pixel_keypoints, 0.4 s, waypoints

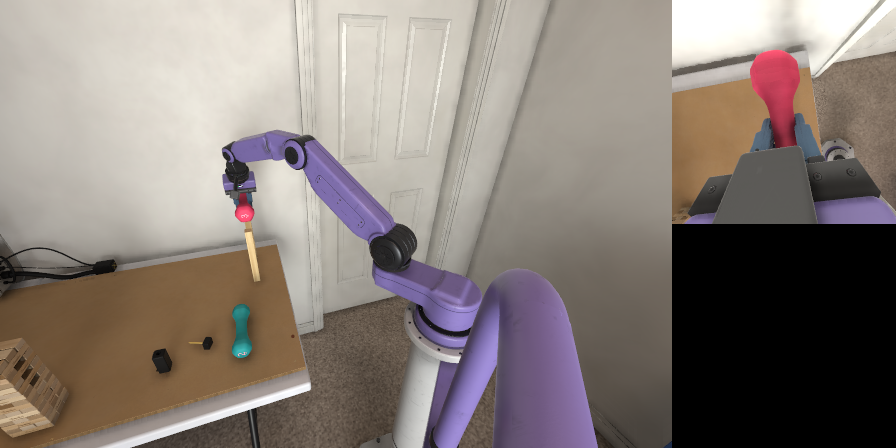R -318 -69 950, -12 63 77, 95 -15 28, 31. Camera 701, 0 -86 -50

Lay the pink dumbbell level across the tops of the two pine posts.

R402432502402473504414470501
